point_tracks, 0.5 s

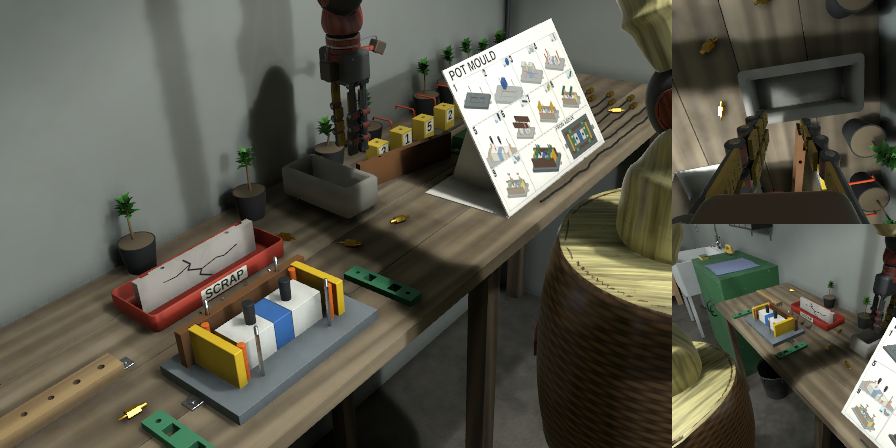R 25 -165 1437, 6 87 48, -63 -34 70, 40. Camera 693, -7 -87 -49
0: (344.4, 78.1, 1.379)
1: (358.1, 142.1, 1.416)
2: (338.1, 134.0, 1.458)

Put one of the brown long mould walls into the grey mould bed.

0: (399.7, 57.7, 1.472)
1: (410.5, 118.5, 1.508)
2: (391.8, 111.0, 1.552)
